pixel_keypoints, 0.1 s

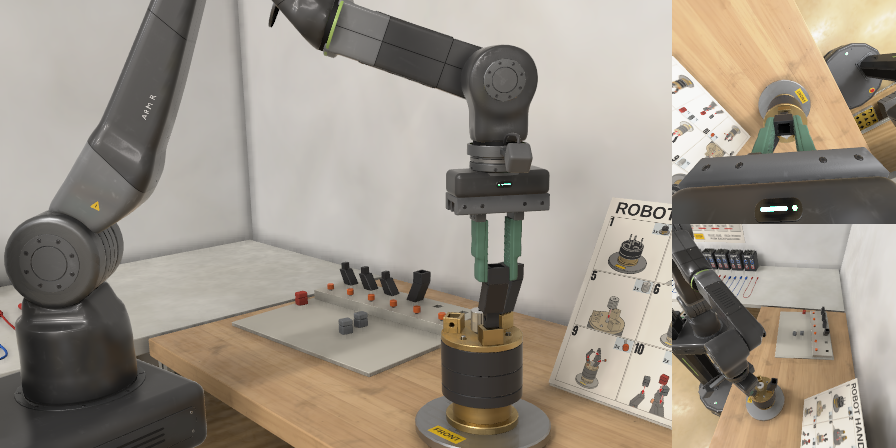R 191 55 896, 3 98 20, -99 5 -12, 25. Base. Camera 466, -4 -98 -19

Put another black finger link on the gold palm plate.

R658425502665573500649574504 B500500500
